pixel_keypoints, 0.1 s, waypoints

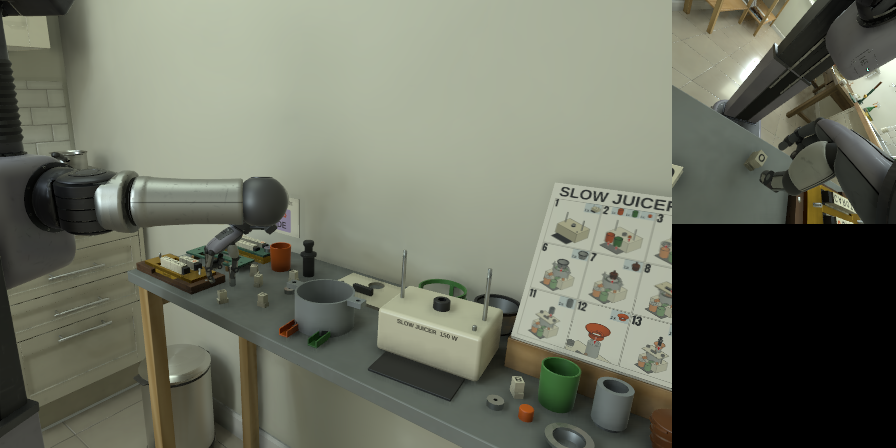R -265 122 1101, -2 96 28, -84 14 -53, 22, tips 13 15 105, 13 63 105, 5 37 62, -8 34 55. Base. Camera 1331, 2 -96 -28

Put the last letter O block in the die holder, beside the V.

R383507500394578498379582502t500502500i500500500m500500500r500500500 B500500500
